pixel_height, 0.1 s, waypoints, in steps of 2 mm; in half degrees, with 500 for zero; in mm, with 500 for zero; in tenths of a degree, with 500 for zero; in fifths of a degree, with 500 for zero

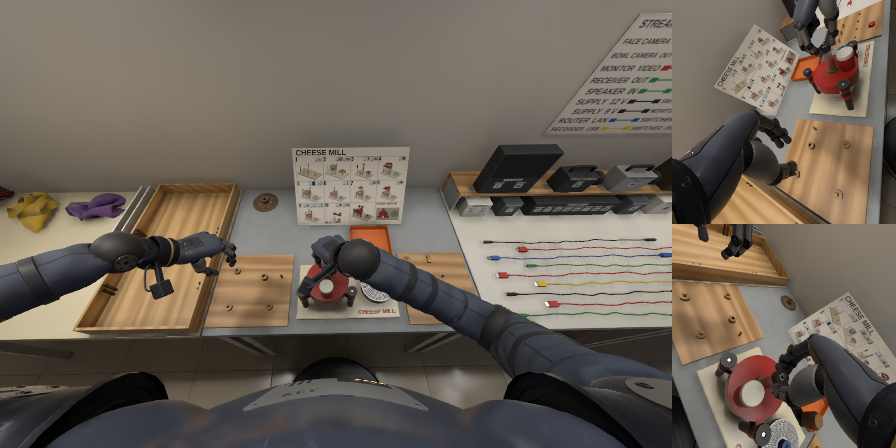R -26 571 268, 2 100 -1, -55 2 83, 19, tips 15 28 125, 24 62 126, 6 62 125, -10 43 56, -22 42 51. L -295 552 261, 0 100 1, -70 1 -71, 27, tips 15 -26 125, 23 -68 125, 6 -68 125, -10 -40 66, -22 -39 60. Base. Head 0 54. Camera 1625, 0 81 58, 100 0 0

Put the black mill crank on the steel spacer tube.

R325266527500500500511t500494500i500507500m500506500r500499502l500499502 L221265536500500500501t499501500i500499500m500500500r500500500l500501499 B500500500 E499500
